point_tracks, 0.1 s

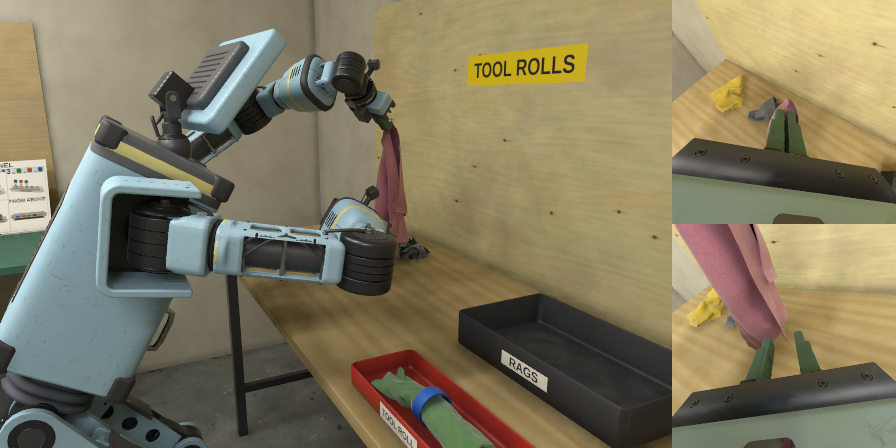R 123 32 1355, 55 22 81, 81 13 -58, 29. L 126 -251 1367, 47 42 78, 72 32 -61, 2. Base. Camera 501, -2 -97 -24
0: (359.5, 225.6, 1.258)
1: (375.4, 234.4, 1.369)
2: (392.2, 237.2, 1.340)
10: (364.5, 95.8, 1.274)
11: (388.0, 125.3, 1.360)
12: (381.2, 123.5, 1.374)
base: (0.000, 0.000, 0.000)

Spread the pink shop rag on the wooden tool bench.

0: (363.0, 227.2, 1.271)
1: (378.5, 235.7, 1.382)
2: (395.2, 238.5, 1.354)
10: (364.4, 95.7, 1.274)
11: (388.0, 125.2, 1.360)
12: (381.1, 123.4, 1.374)
